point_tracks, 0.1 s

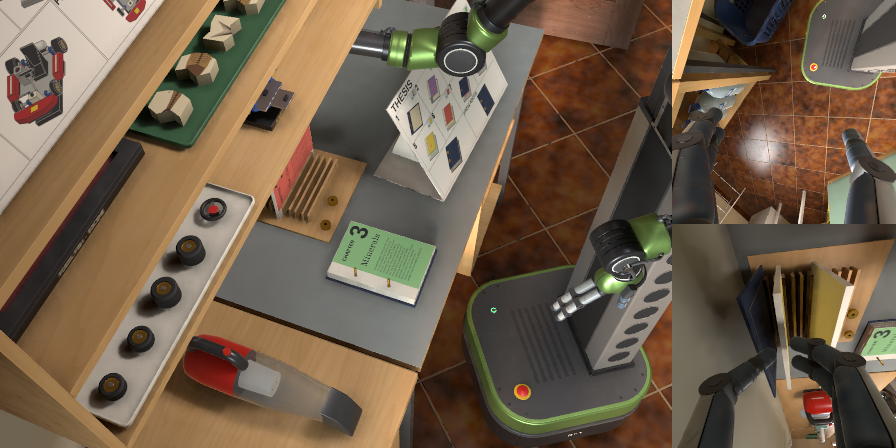R -156 -252 1729, -6 78 62, 92 28 -27, 15, tips 0 -17 146, 12 15 146, -12 15 146. L 515 166 1480, -20 59 78, 95 -7 29, 126, tips 0 75 145, 12 -74 147, -12 -74 147. Base. Camera 1485, -8 -54 -84
0: (268.9, 69.4, 1.655)
1: (262.1, 114.0, 1.734)
2: (275.3, 117.6, 1.725)
3: (0.000, -0.017, 0.146)
4: (0.012, 0.015, 0.146)
5: (-0.012, 0.015, 0.146)
10: (620.3, 273.8, 1.386)
11: (621.0, 301.9, 1.501)
12: (559.1, 309.3, 1.459)
13: (0.000, 0.075, 0.145)
14: (0.012, -0.074, 0.147)
15: (-0.012, -0.074, 0.147)
base: (0.000, 0.000, 0.000)

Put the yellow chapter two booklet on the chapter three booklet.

0: (266.1, 81.2, 1.655)
1: (259.4, 125.3, 1.734)
2: (272.6, 128.9, 1.725)
10: (620.4, 273.7, 1.386)
11: (621.1, 301.9, 1.501)
12: (559.1, 309.2, 1.459)
